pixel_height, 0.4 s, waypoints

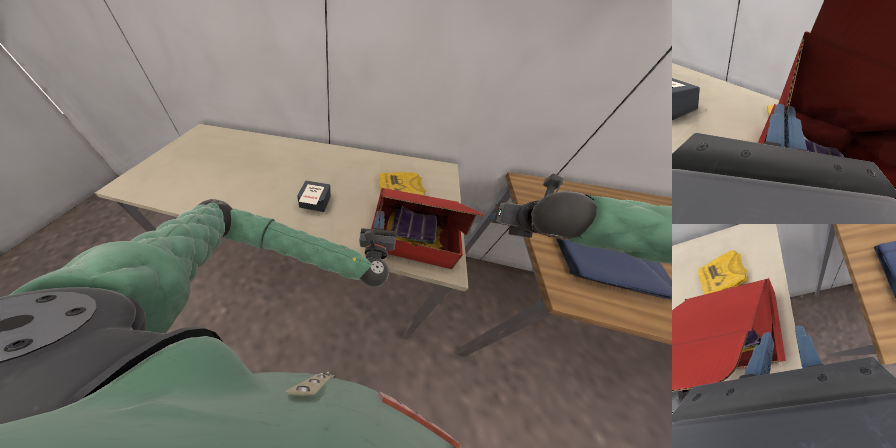R 456 458 416, 18 74 64, 96 0 -27, 32. L 152 567 532, 20 -15 97, 97 -11 -22, 3. Base. Head 17 49. Camera 718, 0 76 66, 100 0 0

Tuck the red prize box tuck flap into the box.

R502202310474501507500 L380214151500500500502 B500500500 E499500
